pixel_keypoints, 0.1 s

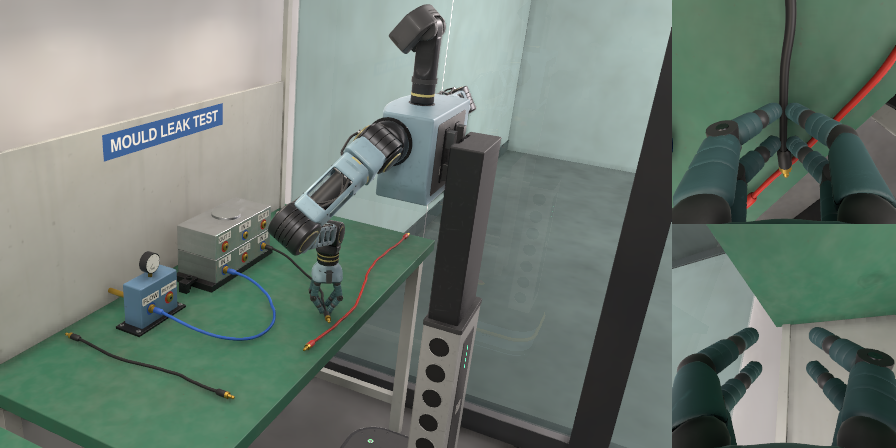R 19 -167 2373, -49 51 71, -67 29 -68, 44, tips 19 -30 131, 19 30 131, -19 30 131, -19 -30 131. L -31 225 1853, -6 92 38, 99 1 15, 2, tips 19 9 132, 19 -10 132, -19 -11 133, -19 10 133. Base. Camera 948, 7 -92 -38

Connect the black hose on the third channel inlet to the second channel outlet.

R521400500t500500500i500500500m500501500r500500500 L486550502485608501480607503t500463472i500548454m500549454r500452454 B500500500
